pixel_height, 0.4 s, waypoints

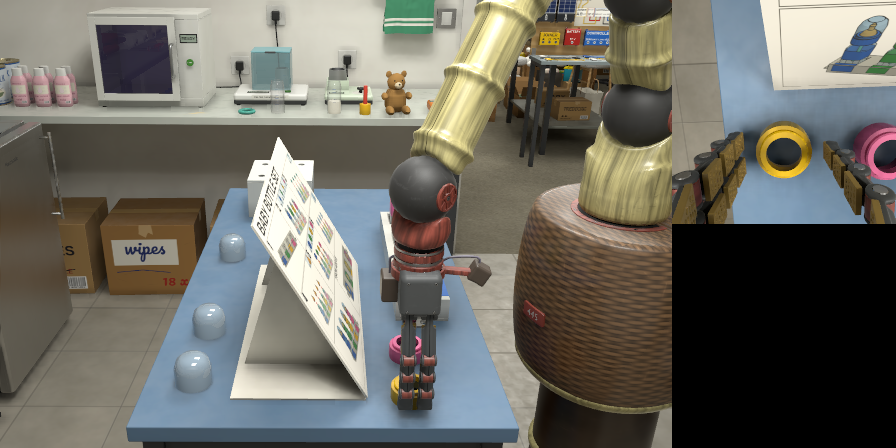R 109 543 749, 0 100 0, -1 0 100, 78. Base. Camera 578, 0 39 92, 100 -1 0

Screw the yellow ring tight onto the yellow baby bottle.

R411382025500500500464 B500500500
